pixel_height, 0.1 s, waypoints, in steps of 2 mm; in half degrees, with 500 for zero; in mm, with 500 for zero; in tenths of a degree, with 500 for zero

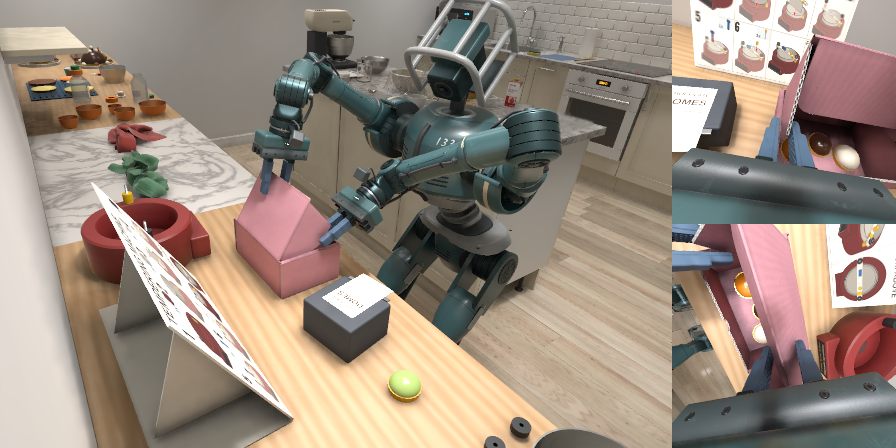R -119 418 889, -19 97 -14, -80 -24 -55, 32. L -7 484 795, -73 49 -48, -55 0 84, 14. Base. Camera 1476, 2 49 87, 100 -4 0

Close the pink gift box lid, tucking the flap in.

R272187529500500500499 L325234499500501501526 B500500500
